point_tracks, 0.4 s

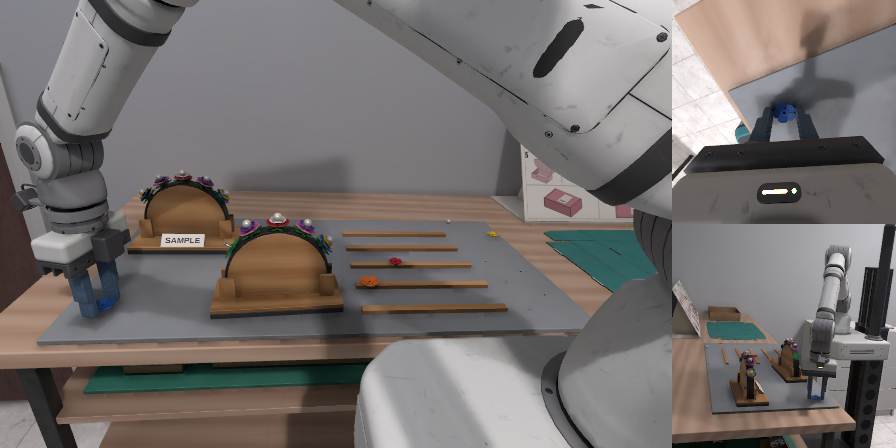R -344 111 539, -5 91 40, 17 -39 90, 33. Base. Camera 367, 5 -91 -41
0: (80.5, 224.2, 0.491)
1: (85.5, 310.1, 0.516)
2: (112.6, 289.2, 0.563)
base: (0.000, 0.000, 0.000)

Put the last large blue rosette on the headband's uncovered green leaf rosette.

0: (76.2, 193.5, 0.478)
1: (102.4, 282.1, 0.503)
2: (125.8, 262.4, 0.550)
